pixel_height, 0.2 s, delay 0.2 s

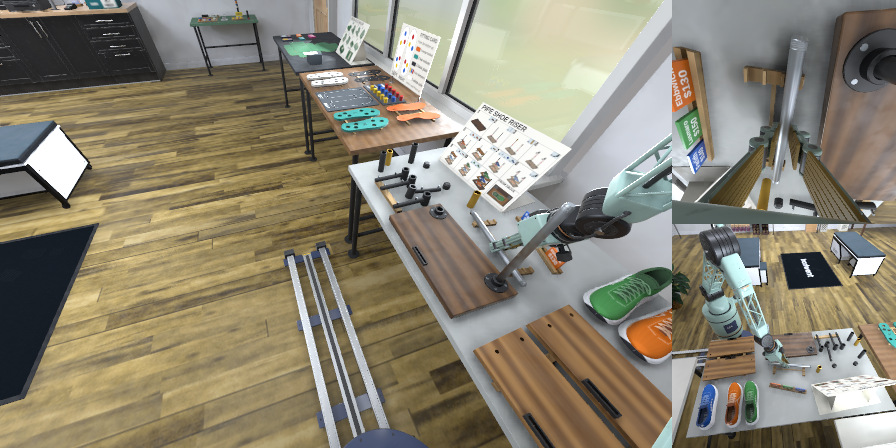R 571 695 523, -5 91 42, -99 0 -13, 20. Base. Head 37 48. Camera 731, 0 74 67, 100 0 0

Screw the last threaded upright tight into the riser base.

R501242053500500500480 B500500500 E500500
